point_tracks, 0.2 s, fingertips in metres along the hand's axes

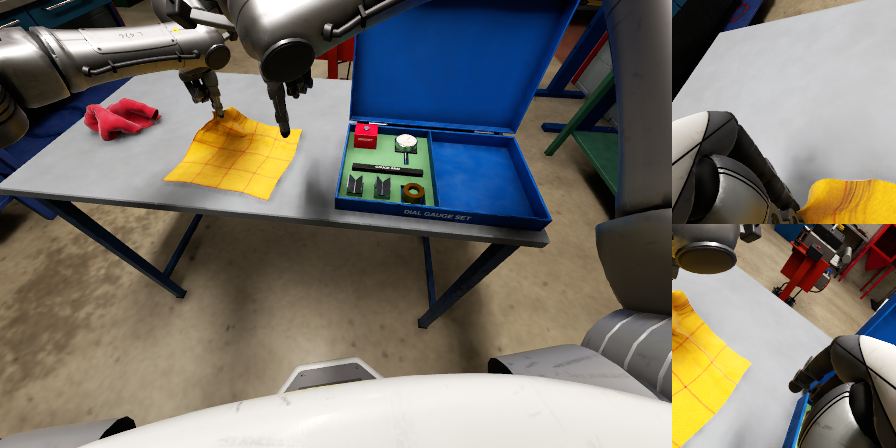R -85 -207 455, 0 58 81, 11 -81 58, 74, tips 9 -10 133, 17 112 134, 6 47 80, -11 43 72. L -317 -303 676, 12 68 72, 67 48 -56, 0, tips 17 -41 135, 18 -56 136, 7 -49 68, -11 -47 60. Base. Head -8 54. Camera 1271, 0 -59 -81
0: (275.1, 27.1, 0.358)
1: (281.5, 122.9, 0.428)
2: (293.1, 94.6, 0.482)
3 thumb: (0.009, -0.010, 0.133)
4 index: (0.017, 0.112, 0.134)
5 middle: (0.006, 0.047, 0.080)
6 ring: (-0.011, 0.043, 0.072)
10: (193.0, 57.9, 0.589)
11: (218.2, 110.5, 0.670)
12: (215.1, 108.8, 0.682)
13 thumb: (0.017, -0.041, 0.135)
14 index: (0.018, -0.056, 0.136)
15 middle: (0.007, -0.049, 0.068)
16 ring: (-0.011, -0.047, 0.060)
base: (0.000, 0.000, 0.000)
head: (-0.136, 0.941)

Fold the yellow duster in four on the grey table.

0: (275.0, 27.2, 0.358)
1: (281.4, 123.0, 0.428)
2: (293.1, 94.6, 0.483)
6 ring: (-0.010, 0.043, 0.072)
10: (193.6, 54.6, 0.574)
11: (220.6, 109.1, 0.649)
12: (217.7, 108.0, 0.661)
13 thumb: (0.022, -0.080, 0.115)
14 index: (0.025, -0.019, 0.115)
15 middle: (0.007, -0.048, 0.068)
head: (-0.138, 0.939)
